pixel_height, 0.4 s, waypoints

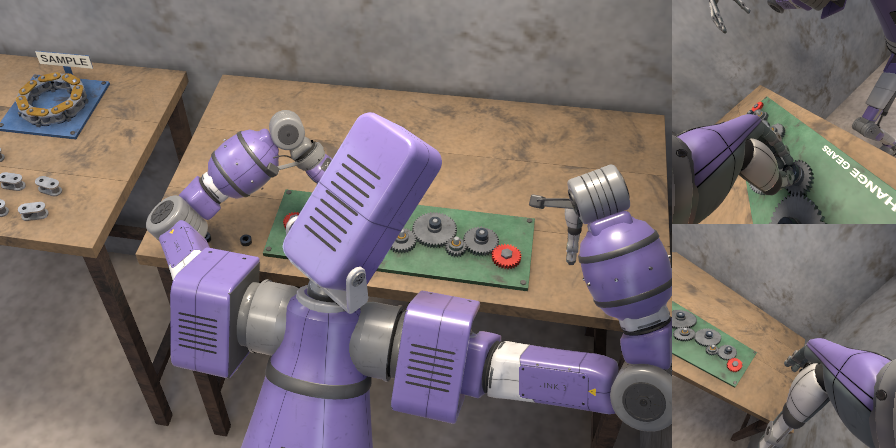R 325 1083 943, 0 100 0, 28 0 96, 96, tips 15 -12 123, 21 106 124, 4 106 125, -13 107 122. L -75 1327 1222, 4 100 -2, -90 4 43, 7, tips 15 -37 123, 23 -58 124, 6 -61 125, -10 -41 64. Base. Camera 1390, -5 74 67, 100 6 0

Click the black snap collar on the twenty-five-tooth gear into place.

R574229306 L339220048500499500493t501488496i499506498m499508497r500500498 B500500500
